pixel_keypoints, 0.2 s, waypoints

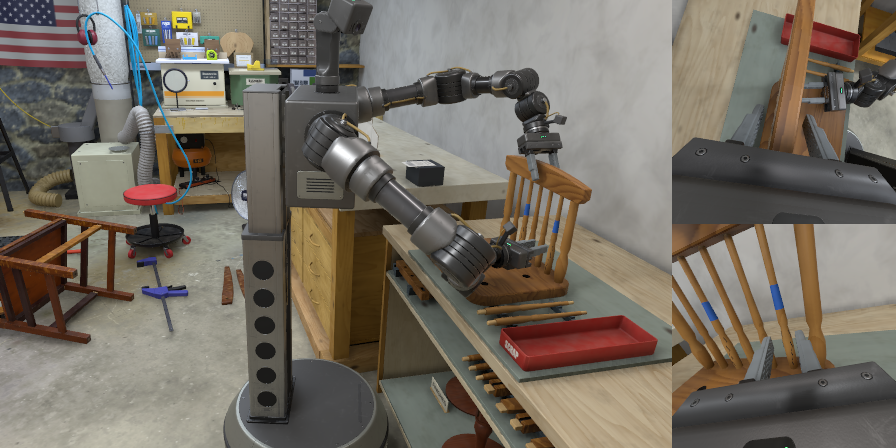R 549 61 1373, 90 -14 42, 44 33 -83, 31. L 590 -136 1413, 10 97 -21, -98 6 -21, 55. Base. Camera 680, 2 -93 -36

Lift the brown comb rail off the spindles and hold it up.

R665542500 L699367499701427503713426497
